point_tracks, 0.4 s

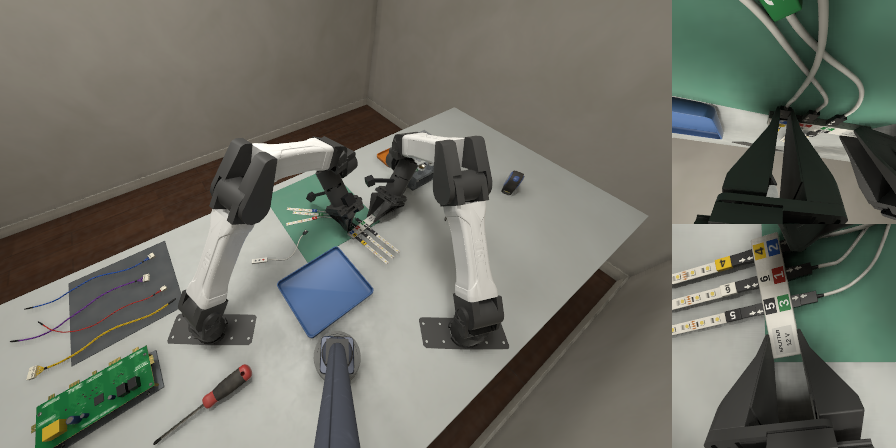R 115 -23 784, -38 82 43, -66 -57 48, 25. L 30 7 764, 43 81 39, 72 -57 39, 9. Camera 634, 0 -59 -81
0: (389.8, 181.9, 0.732)
1: (376.9, 219.8, 0.773)
2: (366.3, 211.9, 0.795)
10: (327.6, 191.5, 0.717)
11: (348.2, 222.7, 0.769)
12: (341.6, 228.0, 0.758)

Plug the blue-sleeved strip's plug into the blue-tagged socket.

0: (389.7, 181.8, 0.732)
1: (375.4, 218.8, 0.776)
2: (367.3, 212.6, 0.793)
10: (327.0, 190.3, 0.720)
11: (349.7, 219.7, 0.775)
12: (339.9, 227.8, 0.759)
